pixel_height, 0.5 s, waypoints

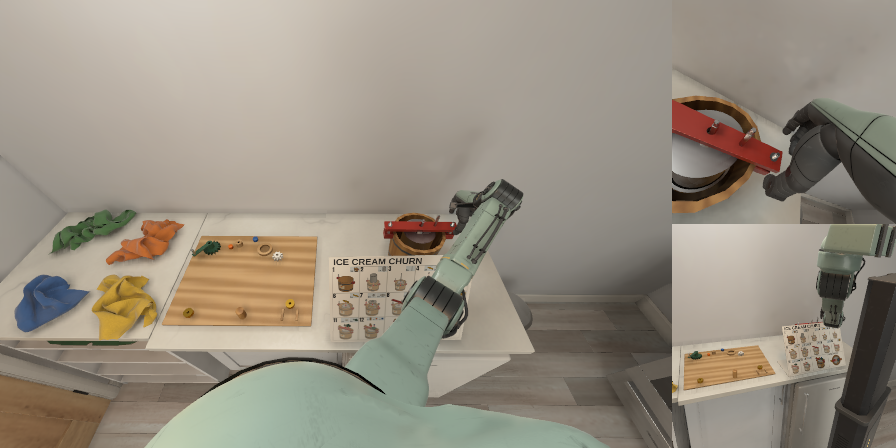R 417 664 601, 1 100 1, 17 -1 98, 60, tips 22 10 148, 25 110 151, 6 67 132, -13 48 80. Base. Head -25 49. Camera 872, 0 75 66, 100 0 0

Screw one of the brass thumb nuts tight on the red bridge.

R455220208500500500555t498477499i506515498m502558518r500500500 B500500500 E500500
